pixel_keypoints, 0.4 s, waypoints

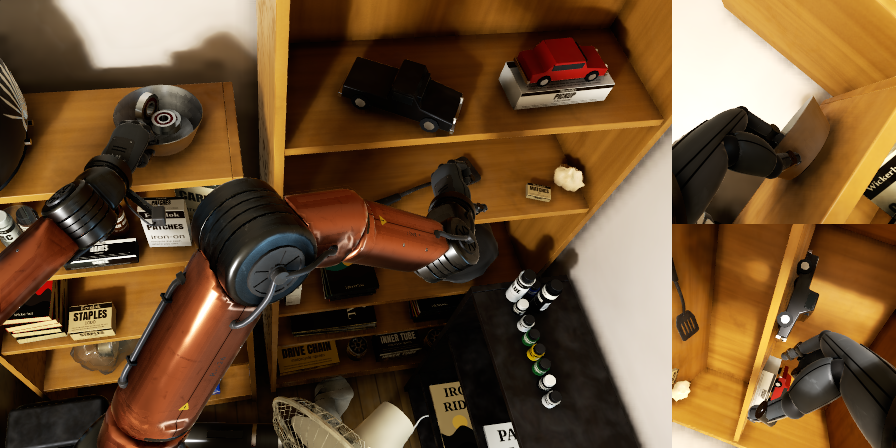R 211 -61 952, 67 -6 74, -42 -85 31, 46, tips 13 -2 104, 13 77 107, 5 37 62, -8 34 55. L -297 -123 961, 2 -5 100, -20 98 6, 0, tips 12 -33 104, 17 -43 105, 2 -42 105, -10 -46 101. Camera 2214, 10 -52 -85

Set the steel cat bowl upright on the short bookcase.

R589443500t500500500i500503498m500499500r500500500 L289379504315398504318375503t503466480i499521489m503510494r501503499
